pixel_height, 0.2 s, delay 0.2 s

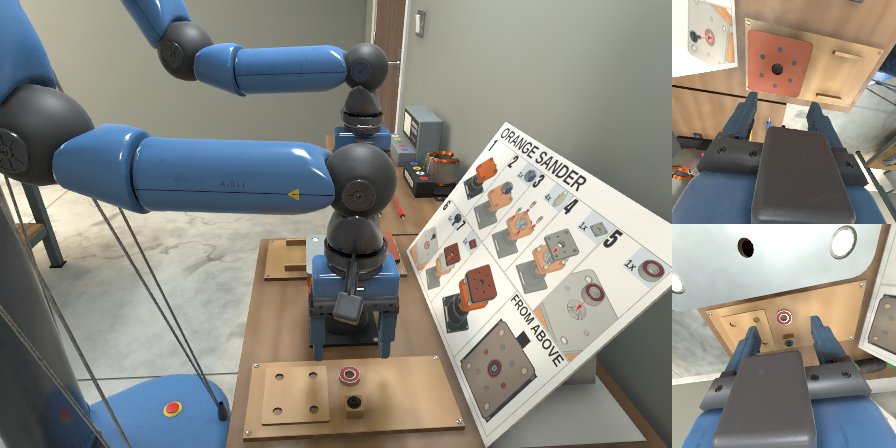R 25 385 394, 0 100 1, 100 0 7, 72. L 49 323 716, 0 100 0, -100 0 -7, 72. Base. Camera 443, 1 47 88, 100 -2 0

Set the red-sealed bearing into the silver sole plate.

R349353044500500499500 L364189109500500500500 B500500500
